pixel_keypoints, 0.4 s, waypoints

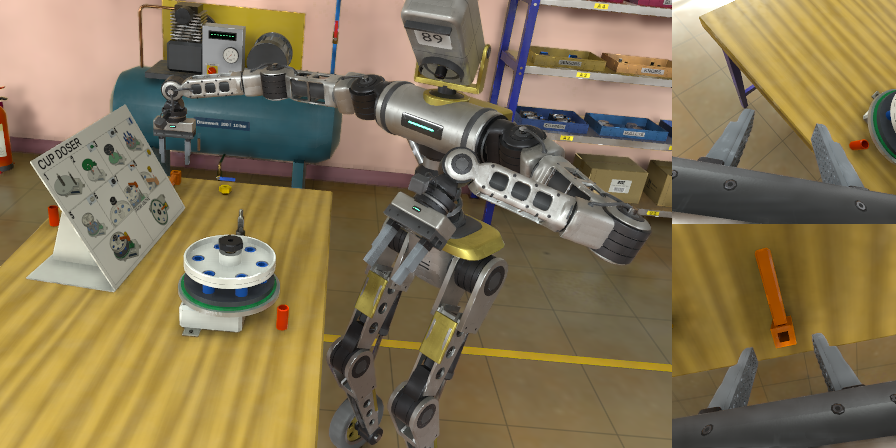R -467 -189 1855, -9 89 44, -100 -8 -3, 58. L 82 71 1058, -60 80 -6, -61 -40 69, 60. Base. Camera 761, 9 -89 -44

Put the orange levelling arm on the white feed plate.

R339360508350420507331416508 L590477500 B499500500
